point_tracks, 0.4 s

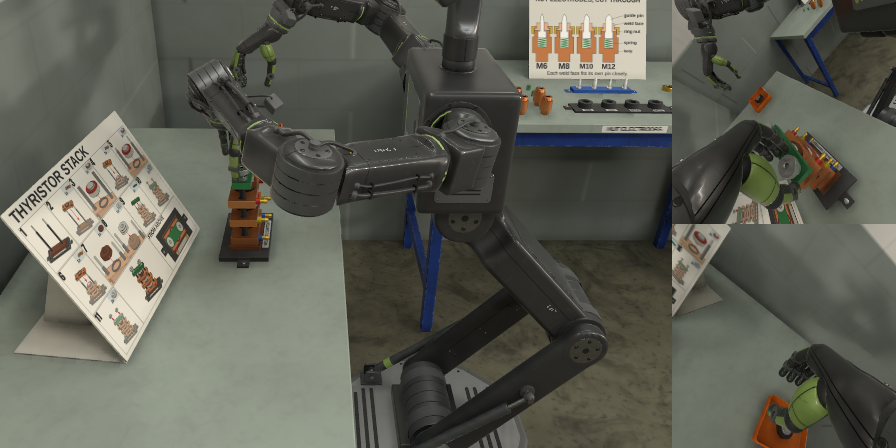R -193 -340 1597, -1 86 50, -100 1 -4, 42, tips 15 18 124, 21 75 125, 4 75 125, -13 76 121, -27 78 109. L -183 -110 1284, -7 86 51, -19 49 -85, 45, tips 15 -17 124, 21 -76 126, 4 -77 125, -12 -77 122, -27 -79 110. Base. Camera 755, 2 -86 -51
0: (251.8, 29.6, 1.536)
1: (267.2, 80.4, 1.598)
2: (241.2, 80.4, 1.595)
3: (0.015, 0.018, 0.124)
4: (0.021, 0.075, 0.125)
5: (0.004, 0.075, 0.125)
6: (-0.013, 0.076, 0.121)
7: (-0.027, 0.078, 0.109)
10: (239.6, 106.3, 1.223)
11: (234.4, 172.7, 1.256)
12: (245.0, 158.8, 1.311)
13: (0.015, -0.017, 0.124)
14: (0.021, -0.076, 0.126)
15: (0.004, -0.077, 0.125)
16: (-0.012, -0.077, 0.122)
17: (-0.027, -0.079, 0.110)
base: (0.000, 0.000, 0.000)

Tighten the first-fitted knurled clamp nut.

0: (251.6, 29.7, 1.537)
1: (267.1, 80.4, 1.599)
2: (241.0, 80.4, 1.596)
10: (239.3, 105.8, 1.226)
11: (245.4, 172.4, 1.259)
12: (234.3, 159.2, 1.309)
